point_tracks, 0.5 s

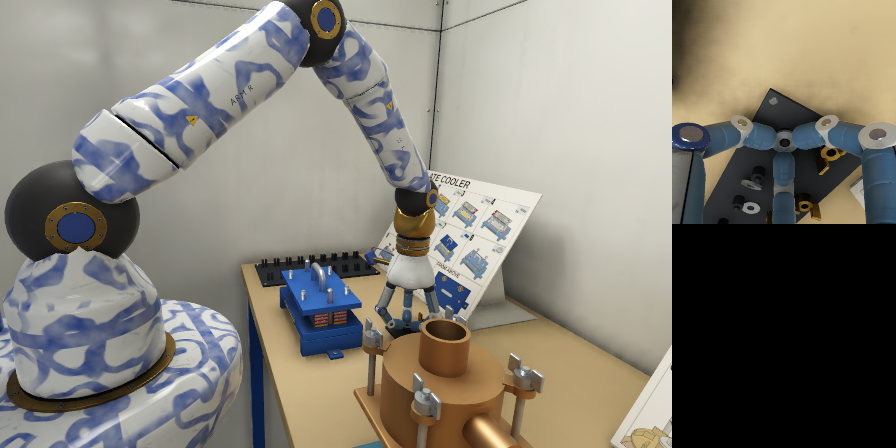R 134 194 730, -2 97 25, 95 -6 32, 16, tips 0 -16 133, 14 8 133, -14 8 133. Base. Camera 1232, 2 -97 -25
0: (410.0, 265.7, 0.701)
1: (397.1, 326.7, 0.724)
2: (413.9, 324.0, 0.736)
3: (0.000, -0.016, 0.133)
4: (0.014, 0.008, 0.133)
5: (-0.014, 0.008, 0.133)
base: (0.000, 0.000, 0.000)

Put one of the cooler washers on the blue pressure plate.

0: (407.8, 256.1, 0.699)
1: (398.5, 317.1, 0.726)
2: (408.3, 315.6, 0.732)
3: (0.000, -0.014, 0.131)
4: (0.010, 0.006, 0.130)
5: (-0.010, 0.005, 0.130)
